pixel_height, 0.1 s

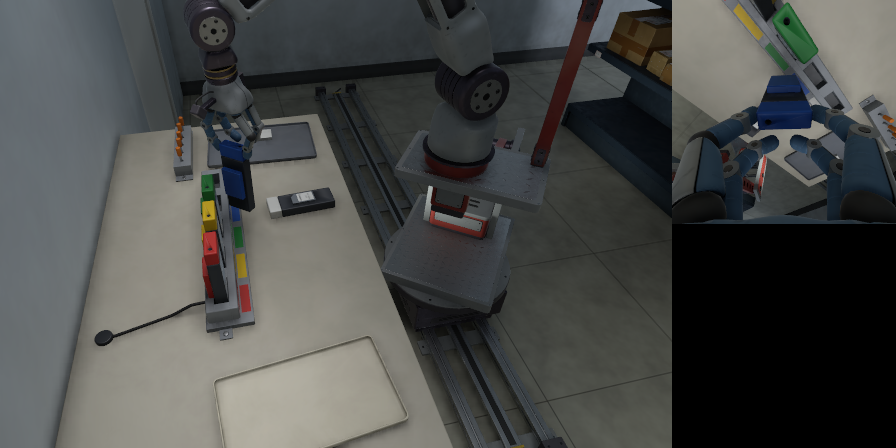R -201 527 846, 5 100 9, -89 0 46, 52, tips 18 -33 147, 18 35 147, -18 14 143, -18 -14 143. Base. Camera 744, 0 66 75, 100 0 0

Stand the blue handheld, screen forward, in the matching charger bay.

R229135223502541499485t500520494i500470491m500493497r500507497 B500500500
